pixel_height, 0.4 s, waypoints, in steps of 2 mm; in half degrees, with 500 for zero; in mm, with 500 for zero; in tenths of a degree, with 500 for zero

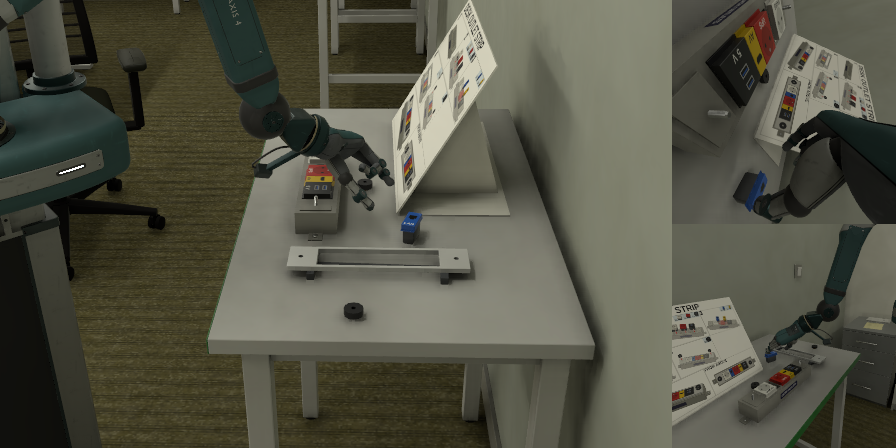R 58 612 1222, 63 73 -26, 43 -5 90, 45, tips 15 5 124, 15 87 125, 6 43 74. Base. Camera 1536, -1 48 88, 100 2 0

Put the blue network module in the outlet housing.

R406215444492501496499t500500500i500500500m500500499 B500500500
